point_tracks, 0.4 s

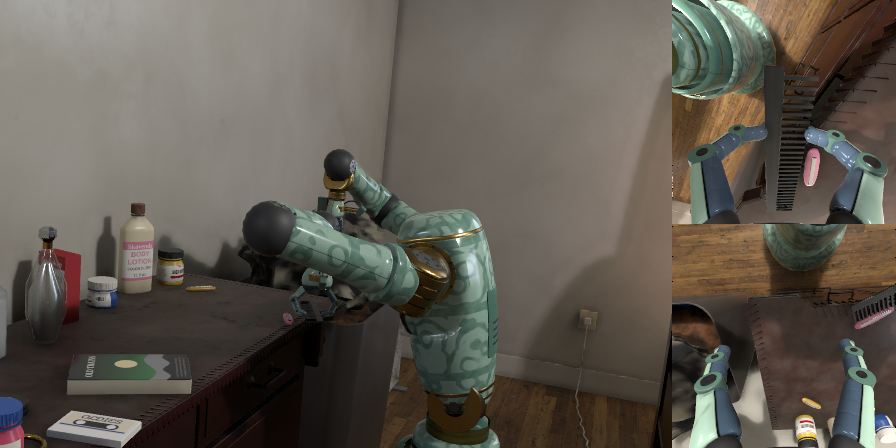R -6 44 1721, -8 98 16, -33 12 -94, 83, tips 0 -50 96, 0 49 97. L -42 178 1515, -9 99 14, -99 -7 -13, 26, tips 0 20 85, 0 -17 85. Camera 457, 9 -98 -16
0: (336.6, 188.2, 1.701)
1: (339.9, 240.0, 1.769)
2: (323.9, 247.1, 1.672)
3: (0.000, -0.050, 0.096)
4: (0.000, 0.049, 0.097)
10: (318.2, 254.9, 1.499)
11: (300.7, 316.4, 1.512)
12: (325.0, 317.7, 1.518)
13: (0.000, 0.020, 0.085)
14: (0.000, -0.017, 0.085)

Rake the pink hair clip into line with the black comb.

0: (336.7, 188.2, 1.701)
1: (339.9, 240.0, 1.769)
2: (323.9, 247.1, 1.672)
10: (313.8, 266.0, 1.502)
11: (300.3, 327.4, 1.517)
12: (316.7, 328.3, 1.520)
13: (0.000, 0.003, 0.071)
14: (0.000, 0.008, 0.067)
